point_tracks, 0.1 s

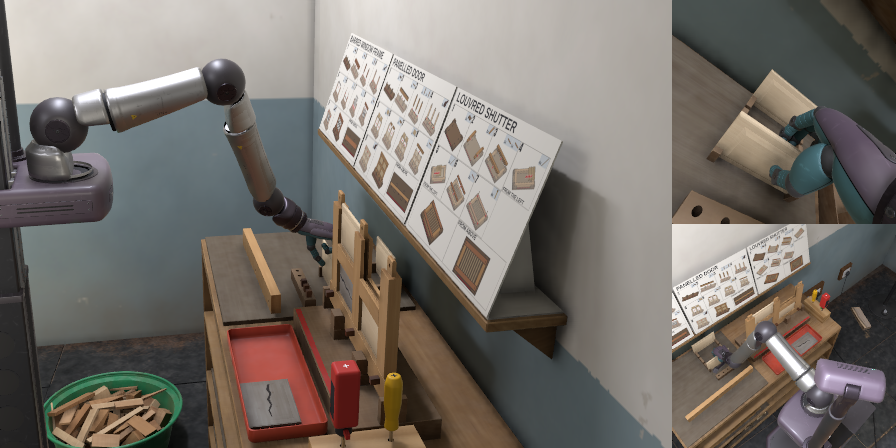R -18 92 2046, 20 90 39, 95 -28 13, 24, tips 15 28 124, 24 68 125, 6 67 124, -10 40 66, -21 40 59. Camera 1653, 3 -94 -35
0: (318.2, 216.7, 1.999)
1: (320.0, 261.0, 2.043)
2: (336.2, 256.2, 2.049)
3: (0.015, 0.028, 0.124)
4: (0.024, 0.068, 0.125)
5: (0.006, 0.067, 0.124)
6: (-0.010, 0.040, 0.066)
7: (-0.021, 0.040, 0.059)

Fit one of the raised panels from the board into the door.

0: (318.4, 218.8, 2.001)
1: (319.6, 263.1, 2.045)
2: (337.1, 257.9, 2.051)
3: (0.015, 0.026, 0.125)
4: (0.024, 0.069, 0.126)
5: (0.006, 0.068, 0.126)
6: (-0.010, 0.039, 0.066)
